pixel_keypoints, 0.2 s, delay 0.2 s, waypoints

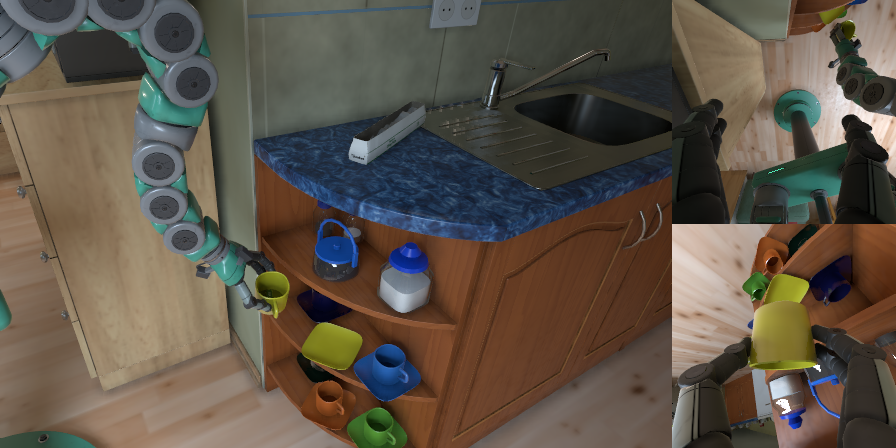R -146 138 1009, 53 56 63, -4 -73 68, 59, tips 0 -40 145, 12 35 146, -12 38 146. L -375 -342 867, -5 84 55, 44 51 -74, 126, tips 0 75 145, 12 -74 147, -12 -74 147. Camera 928, 5 -84 -55

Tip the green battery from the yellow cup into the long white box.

R394502461423576474433537458t500535490i500474494m500471493 L280122500299231500289205500
